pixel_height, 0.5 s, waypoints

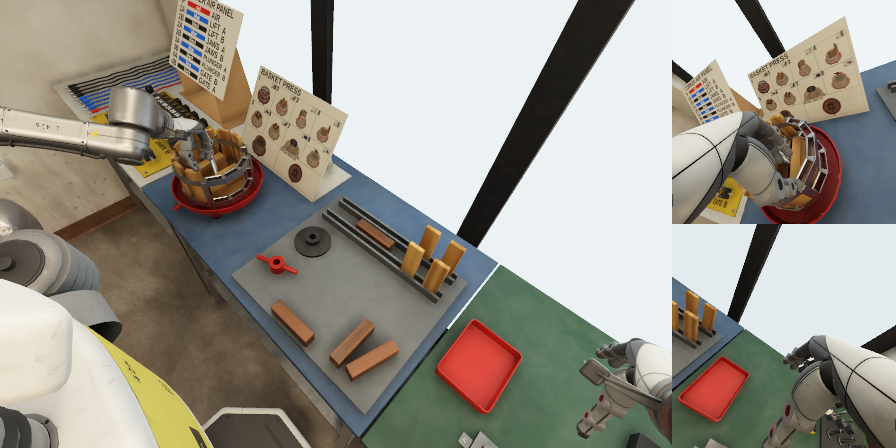R 377 476 111, 0 100 0, 71 0 70, 104, tips 9 -10 133, 25 112 135, 7 113 135, -11 113 131. L -339 560 674, 1 100 0, -25 0 -97, 31, tips 15 -26 134, 26 -73 136, 7 -73 135, -11 -44 66. Base. Camera 782, 3 77 64, 100 -3 0

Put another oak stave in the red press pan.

R596387305500500500500 L270184208500520501505t500501500i499497500m500497500r500500505 B500500500
